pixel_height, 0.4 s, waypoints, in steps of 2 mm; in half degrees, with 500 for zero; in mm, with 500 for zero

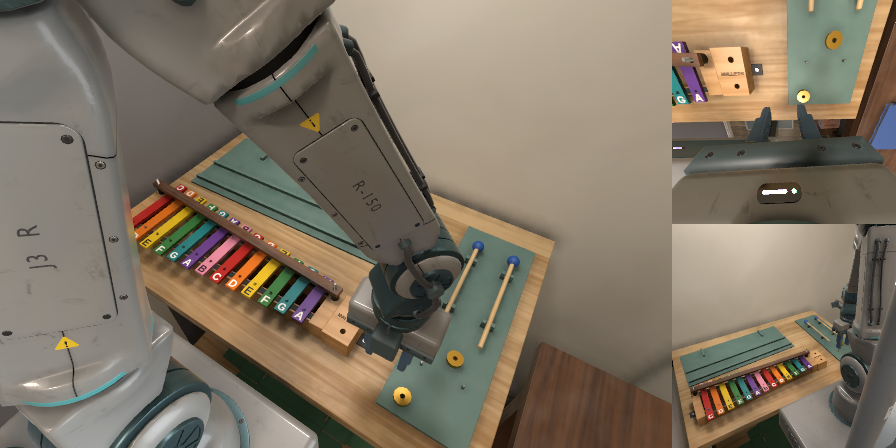R 74 505 227, -1 100 1, 87 1 -49, 37. Camera 1436, 0 73 68, 100 -1 0

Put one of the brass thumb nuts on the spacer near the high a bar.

R402384439499506499500
